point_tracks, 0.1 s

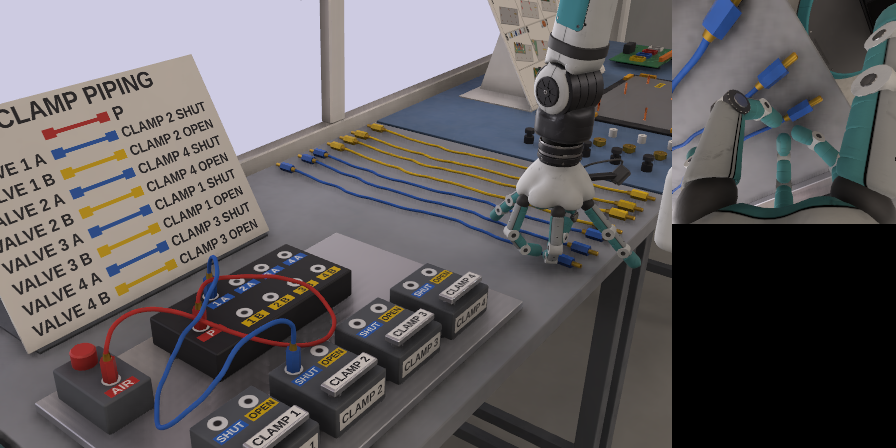R 310 44 1127, 1 90 45, -69 33 -65, 18, tips 0 -17 132, 113 -37 129, 10 14 133, -10 13 132, -112 -37 129. Base. Camera 558, -1 -89 -45
0: (555.6, 177.6, 1.074)
1: (552.3, 248.3, 1.139)
2: (539.2, 257.4, 1.115)
3: (0.000, -0.017, 0.132)
4: (0.113, -0.037, 0.129)
5: (0.010, 0.014, 0.133)
6: (-0.010, 0.013, 0.132)
7: (-0.112, -0.037, 0.129)
base: (0.000, 0.000, 0.000)

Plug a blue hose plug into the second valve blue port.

0: (554.5, 182.5, 1.075)
1: (551.5, 252.6, 1.141)
2: (538.4, 262.0, 1.116)
4: (0.113, -0.037, 0.128)
5: (0.010, 0.014, 0.132)
6: (-0.010, 0.014, 0.132)
7: (-0.113, -0.036, 0.129)
